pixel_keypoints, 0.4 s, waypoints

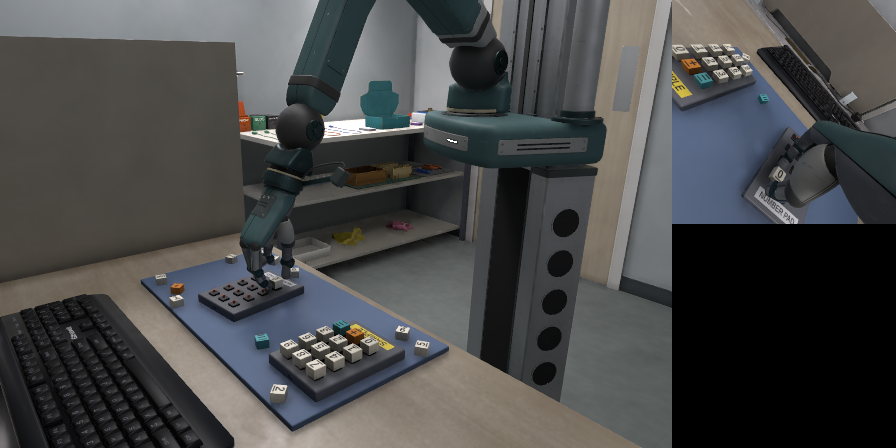R -95 85 796, 14 88 46, -70 42 -59, 12, tips 15 28 125, 15 66 126, 7 44 68. Camera 365, 0 -95 -30

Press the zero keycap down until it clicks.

R424469497448562499431578495t500500500i500500500m500499503
